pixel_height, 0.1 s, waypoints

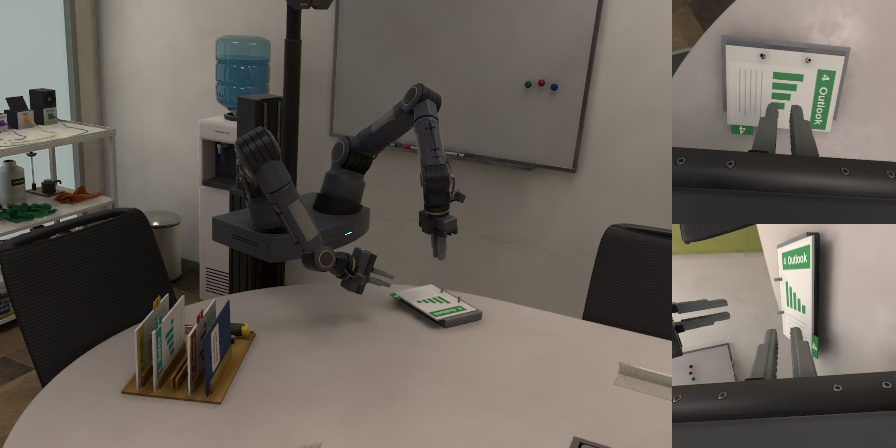R 173 716 1778, 83 39 40, -32 92 -22, 13. L 320 666 1860, 15 98 9, 52 0 -85, 12. Base. Camera 836, 2 30 95, 100 -5 0

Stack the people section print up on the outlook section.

R376260176489507509500 L438253171 B501500500
